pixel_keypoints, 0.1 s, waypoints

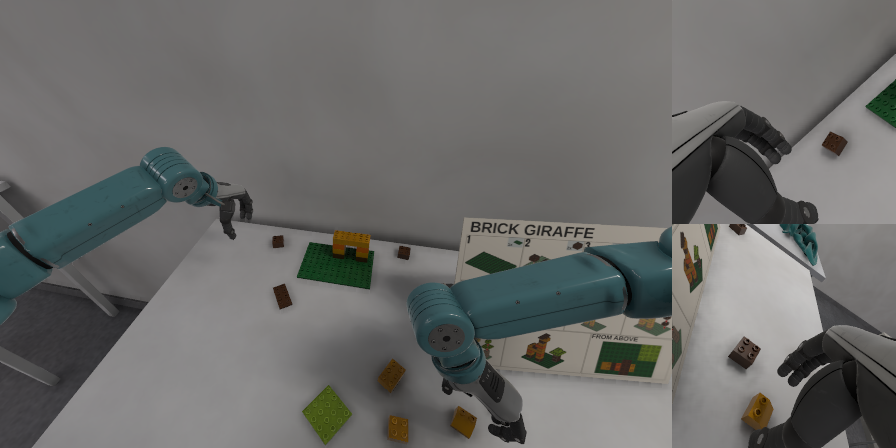R 221 293 434, 1 72 69, 80 41 -43, 61, tips 15 8 124, 21 85 126, 4 85 125. L -229 -1 635, -1 74 67, -20 66 -73, 56, tips 15 -11 124, 21 -82 126, 4 -82 126. Base. Head 2 42. Camera 574, 0 -74 -67

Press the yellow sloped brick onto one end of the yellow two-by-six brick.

R670737493611749490667803486t500499500i500500500m500500500 L390434500395515495411481504t500501500i500500500m500500500 B500500500 E500500
